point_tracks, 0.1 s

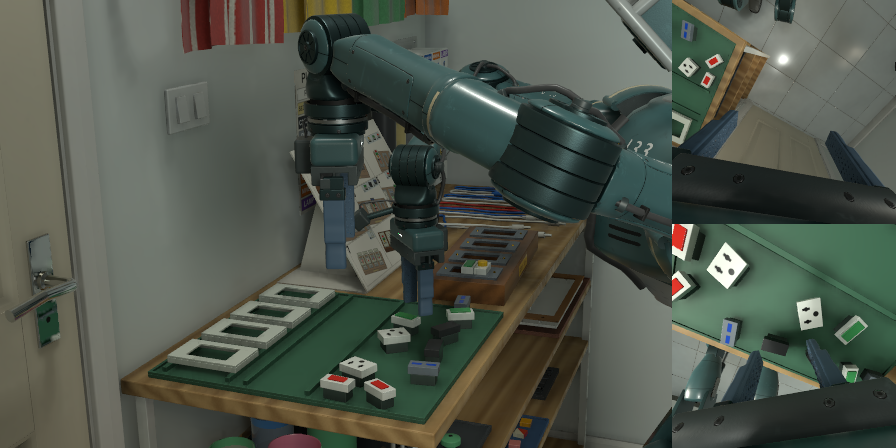R 124 116 1409, 4 97 25, -26 -23 94, 56. L 5 18 1001, 3 97 25, -9 26 -96, 110. Base. Camera 1396, -3 -97 -26
0: (414.9, 223.2, 1.379)
1: (425.5, 307.4, 1.374)
2: (408.2, 292.2, 1.445)
10: (336.9, 129.7, 0.971)
11: (334.6, 257.5, 0.939)
12: (344.8, 224.4, 1.064)
base: (0.000, 0.000, 0.000)

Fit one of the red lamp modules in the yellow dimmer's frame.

0: (401.8, 234.8, 1.320)
1: (415.4, 322.4, 1.315)
2: (391.8, 306.8, 1.383)
10: (337.0, 129.5, 0.970)
11: (334.7, 257.4, 0.939)
12: (344.9, 224.2, 1.064)
